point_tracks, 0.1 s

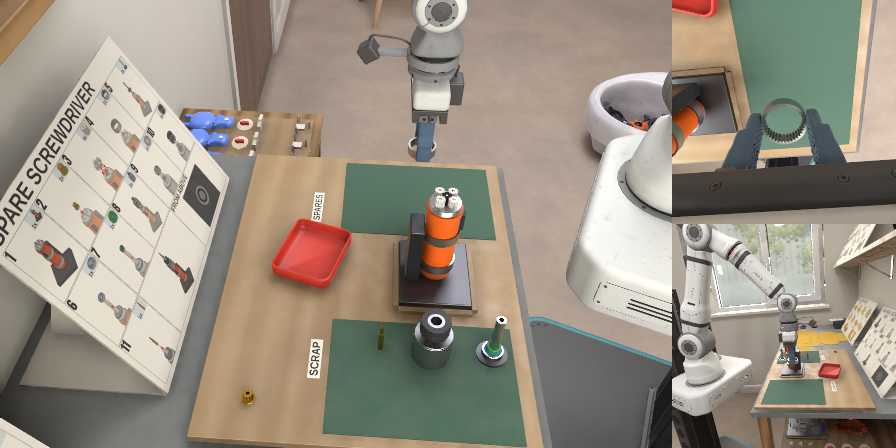R 128 -119 969, 0 72 69, 7 -69 72, 40. Camera 734, 1 -72 -70
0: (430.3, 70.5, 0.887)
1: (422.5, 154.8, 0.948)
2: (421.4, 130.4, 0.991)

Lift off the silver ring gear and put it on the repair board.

0: (422.8, 87.6, 0.939)
1: (415.4, 164.2, 1.004)
2: (414.7, 144.3, 1.040)
